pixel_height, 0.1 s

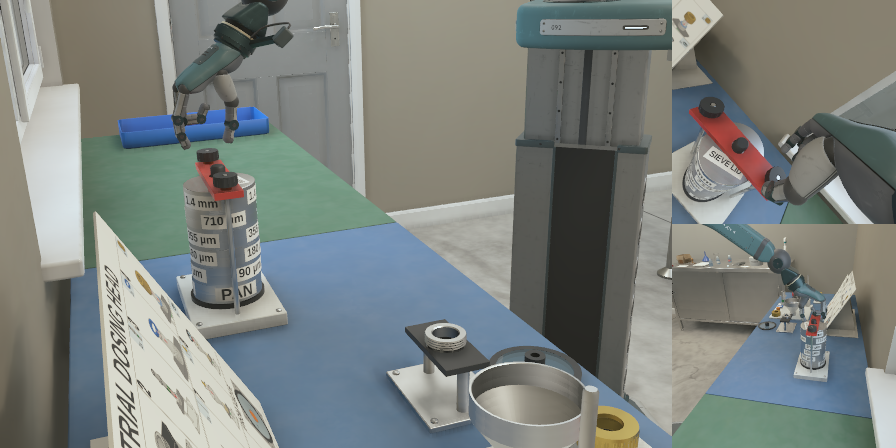R -204 242 1094, 0 100 0, -90 0 -44, 32, tips 15 14 124, 15 79 125, 6 44 75. Base. Camera 494, -1 33 94, 100 4 0

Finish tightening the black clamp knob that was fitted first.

R210140256500493500501t500500500i500500500m500500500 B500500500
